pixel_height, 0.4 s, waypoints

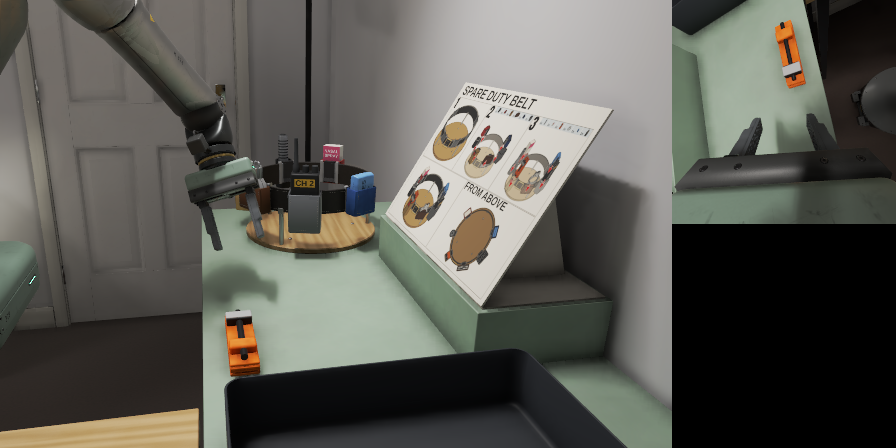R -155 318 876, 31 85 -42, -95 30 -10, 62. Camera 434, 1 32 95, 100 -2 0

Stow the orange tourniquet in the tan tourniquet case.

R235284062469489529500
